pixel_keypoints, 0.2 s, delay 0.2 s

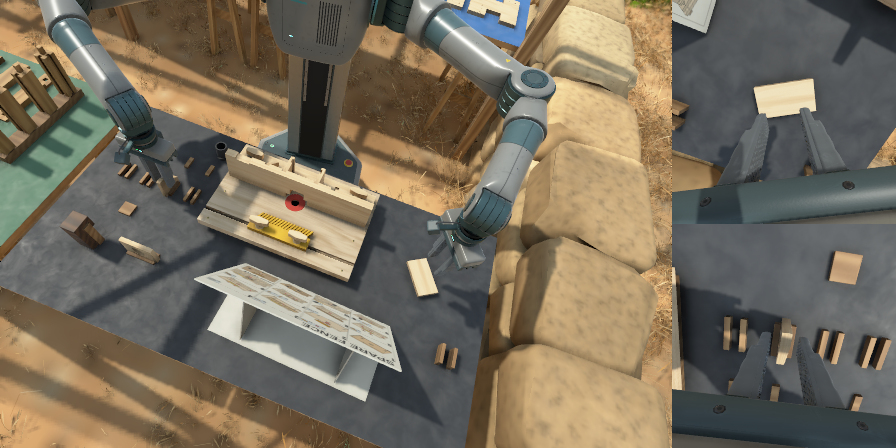R -481 -124 1014, -13 47 87, -93 -36 6, 33. L 256 98 922, -13 47 87, -21 -88 44, 40. Base. Camera 1748, 13 -47 -87

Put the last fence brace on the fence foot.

R315394509337440508320430508 B500500500
